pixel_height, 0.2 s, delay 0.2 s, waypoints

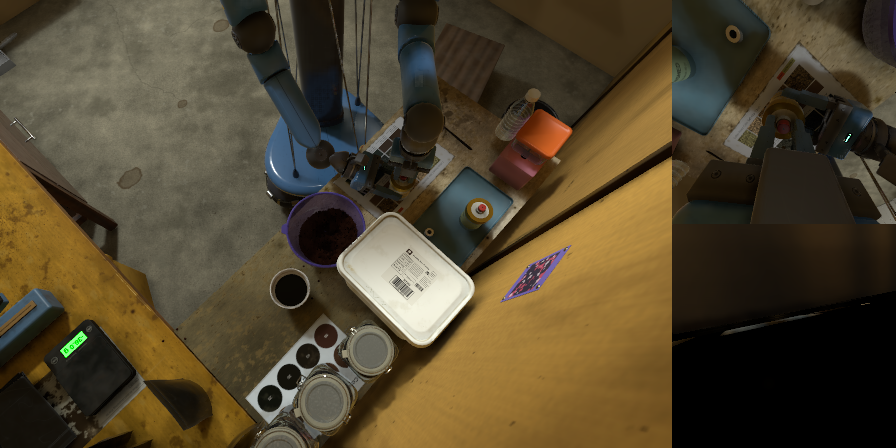R 164 918 429, 93 26 -28, 29 0 96, 54. L 168 850 427, 0 100 0, -97 0 24, 26. Base. Camera 952, 0 94 33, 100 0 0

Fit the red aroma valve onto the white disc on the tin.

R398185033500502500491 L403174102500499500514 B500500500
